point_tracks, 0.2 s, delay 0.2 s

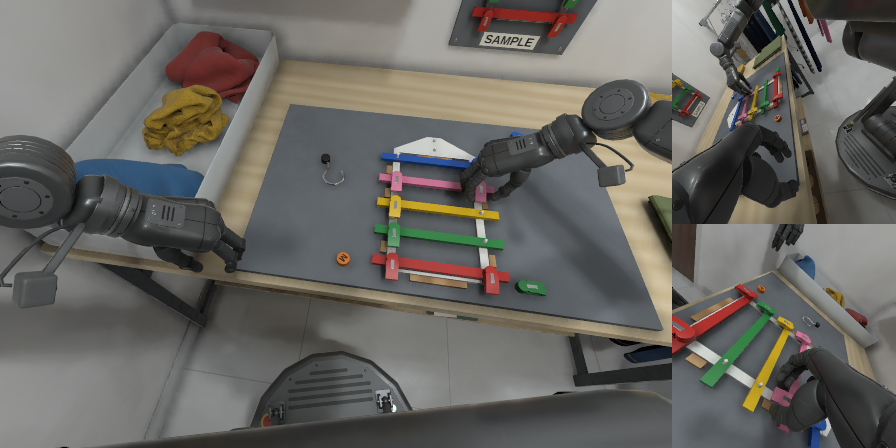R 291 -59 590, -1 52 86, -99 -13 7, 32, tips 15 23 125, 24 70 125, 6 70 125, -10 40 66, -22 39 59. L -185 60 449, 0 52 85, -99 14 -9, 32, tips 15 -23 125, 24 -70 126, 7 -70 125, -10 -40 66, -21 -39 59. Base. Head -5 54. Camera 521, 1 -52 -86
0: (514.3, 148.7, 0.487)
1: (496.0, 194.8, 0.588)
2: (469.2, 191.6, 0.591)
3: (0.015, 0.023, 0.125)
4: (0.024, 0.070, 0.125)
5: (0.006, 0.070, 0.125)
6: (-0.010, 0.040, 0.066)
7: (-0.022, 0.039, 0.059)
10: (175.4, 220.5, 0.346)
11: (193.8, 265.3, 0.446)
12: (229.1, 260.2, 0.451)
13: (0.015, -0.023, 0.125)
14: (0.024, -0.070, 0.126)
15: (0.007, -0.070, 0.125)
16: (-0.010, -0.040, 0.066)
17: (-0.021, -0.039, 0.059)
base: (0.000, 0.000, 0.000)
head: (-0.093, 0.945)

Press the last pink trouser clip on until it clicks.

0: (501.9, 129.8, 0.492)
1: (485.8, 178.7, 0.593)
2: (459.4, 175.6, 0.596)
7: (-0.021, 0.039, 0.059)
10: (175.1, 220.7, 0.346)
11: (193.7, 265.6, 0.446)
12: (229.1, 260.4, 0.451)
15: (0.007, -0.071, 0.126)
16: (-0.010, -0.041, 0.065)
head: (-0.093, 0.944)
